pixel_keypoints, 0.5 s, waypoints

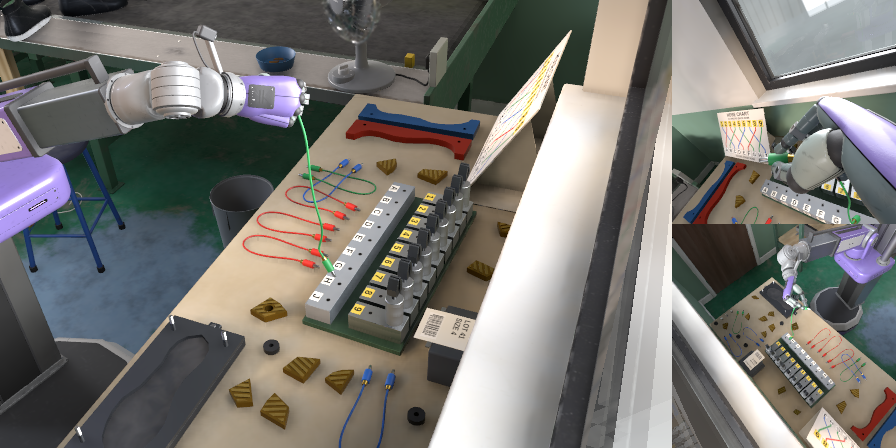R -65 -220 1161, 27 -16 95, 96 14 -25, 0, tips 10 35 122, 18 56 121, 7 33 70, -8 29 64, -17 31 56. Base. Camera 962, -4 -79 -61

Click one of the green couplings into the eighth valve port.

R386316551410316546421318547t507526489i502478491m500499501r500500499l500500501 B500500500
